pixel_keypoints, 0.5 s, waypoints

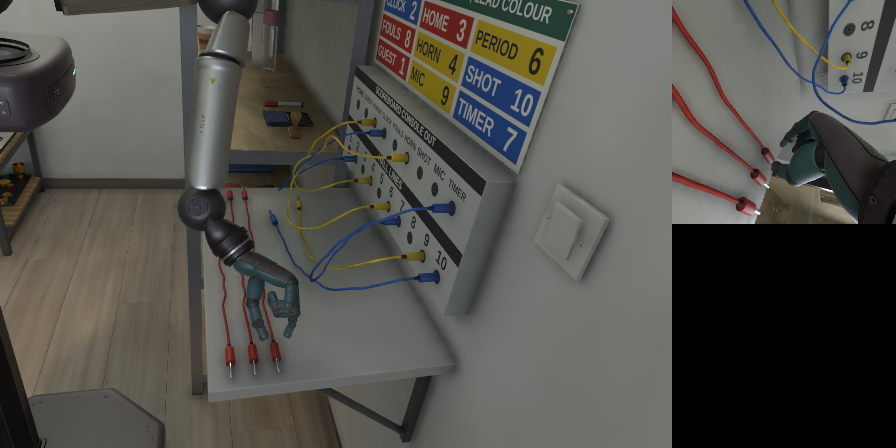R -100 178 793, 6 99 -14, 96 -2 28, 13, tips 15 27 125, 15 67 125, 6 43 74, -10 40 66, -21 39 59. Base. Camera 607, 13 -85 -51

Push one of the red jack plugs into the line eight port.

R436574506428683506450680508t500500500i499500500m500500500r500500499l500500500 B500500500
